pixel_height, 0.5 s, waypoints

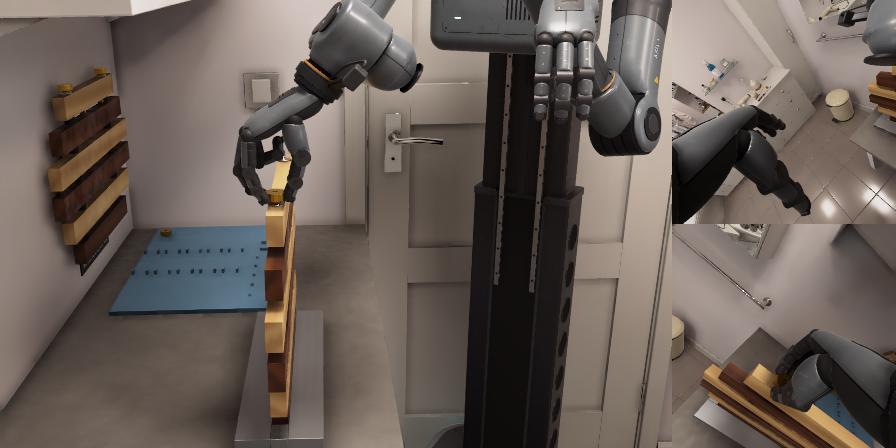R -84 273 912, 0 100 0, -100 0 -6, 17, tips 18 28 124, 25 61 125, 6 63 125, -13 41 59. L 264 163 917, 0 100 0, 23 0 97, 96, tips 17 13 122, 29 -106 123, 6 -107 125, -18 -107 121. Camera 627, -1 33 94, 100 2 0

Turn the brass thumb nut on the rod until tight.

R272190353501455500507t500496500i500504500m500504500r500500502 L548100464
